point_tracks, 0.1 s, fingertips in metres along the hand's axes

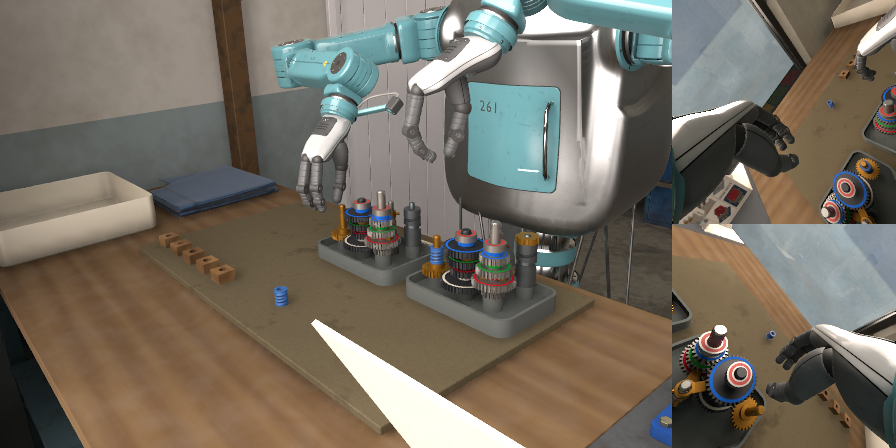R -14 -41 987, 6 94 35, -64 30 -71, 32, tips 15 24 124, 24 71 125, 7 71 125. L 130 -96 747, 6 94 34, 95 -16 28, 16, tips 15 -31 124, 24 -62 125, 6 -62 125. Base. Camera 1227, -6 -94 -34
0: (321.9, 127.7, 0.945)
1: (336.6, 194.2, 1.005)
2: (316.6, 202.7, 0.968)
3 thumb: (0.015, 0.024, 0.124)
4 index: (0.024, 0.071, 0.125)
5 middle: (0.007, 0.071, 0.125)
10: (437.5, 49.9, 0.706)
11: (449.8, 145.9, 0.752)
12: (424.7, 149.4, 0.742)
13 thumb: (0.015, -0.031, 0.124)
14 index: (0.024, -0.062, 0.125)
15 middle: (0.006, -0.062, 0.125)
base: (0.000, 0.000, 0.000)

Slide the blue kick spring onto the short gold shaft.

0: (306.6, 138.3, 0.908)
1: (323.3, 206.6, 0.969)
2: (300.7, 216.3, 0.930)
3 thumb: (0.016, 0.021, 0.124)
4 index: (0.024, 0.072, 0.125)
5 middle: (0.006, 0.072, 0.125)
10: (437.3, 50.0, 0.706)
11: (449.6, 146.0, 0.752)
12: (424.5, 149.4, 0.742)
